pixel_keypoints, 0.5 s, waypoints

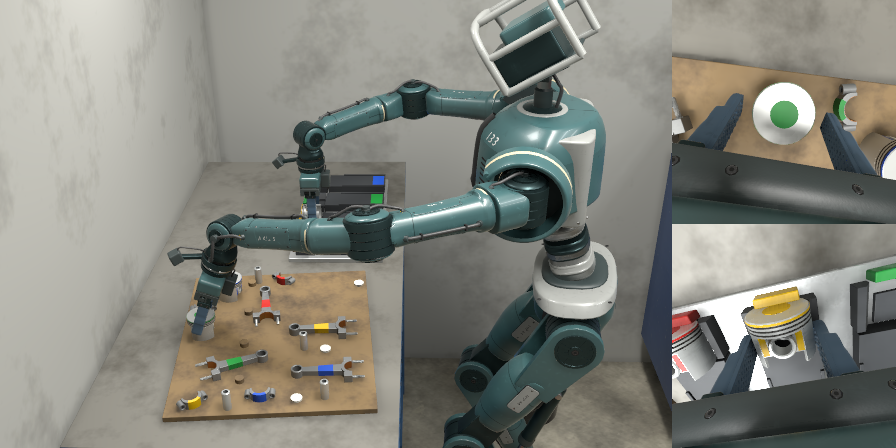R -56 -28 2081, 4 88 47, 8 -47 88, 57. L -273 188 1695, -30 82 48, 8 -48 87, 80. Base. Camera 1025, -4 -88 -48

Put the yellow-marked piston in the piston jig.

R474417500475497495480469505 L380565500370622490363647510
